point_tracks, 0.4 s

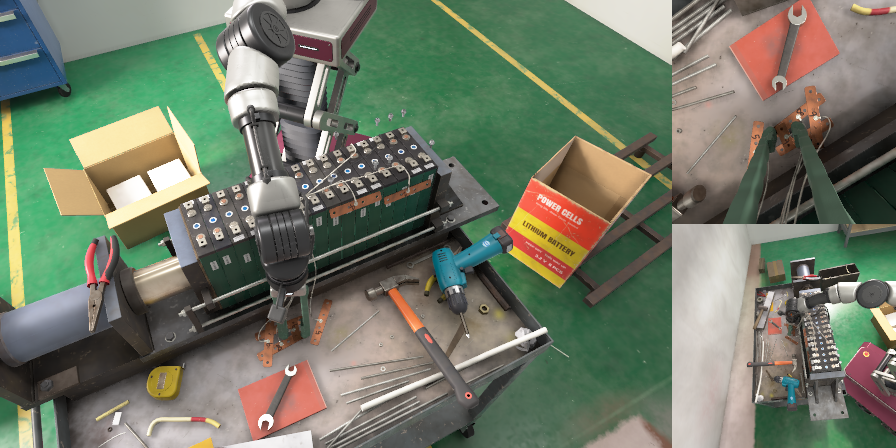R -80 204 856, 0 71 70, -100 5 -5, 23. Camera 825, -1 -60 -80
0: (288.6, 290.9, 0.772)
1: (304.6, 327.9, 0.857)
2: (282.0, 329.3, 0.855)

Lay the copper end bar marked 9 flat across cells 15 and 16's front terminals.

0: (288.5, 290.7, 0.774)
1: (304.5, 327.6, 0.859)
2: (282.0, 329.1, 0.857)
